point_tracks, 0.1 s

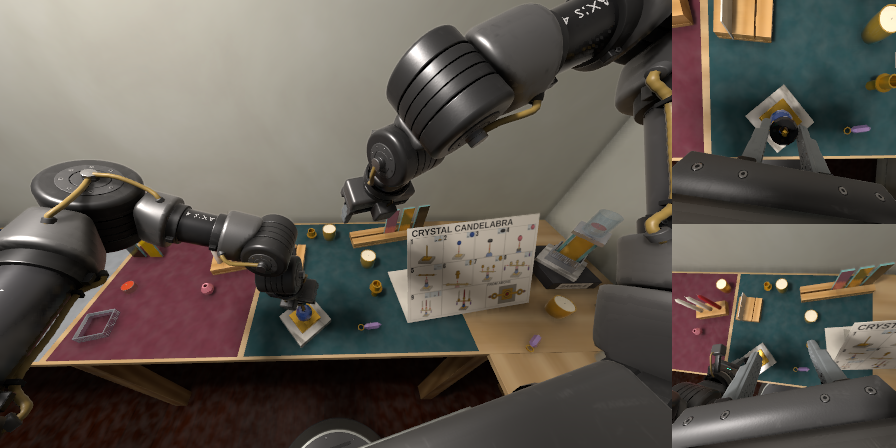R 56 -22 472, -15 33 93, 95 -21 23, 64. L -96 200 607, 5 51 86, 98 12 -13, 37. Base. Camera 1519, 0 -73 -68
0: (380.5, 184.5, 0.360)
1: (342.6, 216.7, 0.462)
2: (379.4, 208.6, 0.481)
10: (289.6, 285.0, 0.504)
11: (309.8, 298.5, 0.604)
12: (289.6, 295.1, 0.611)
base: (0.000, 0.000, 0.000)

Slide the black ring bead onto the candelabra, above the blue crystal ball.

0: (380.4, 184.4, 0.361)
1: (342.5, 216.6, 0.463)
2: (379.4, 208.5, 0.482)
10: (291.2, 291.3, 0.524)
11: (309.8, 303.2, 0.624)
12: (291.9, 300.2, 0.630)
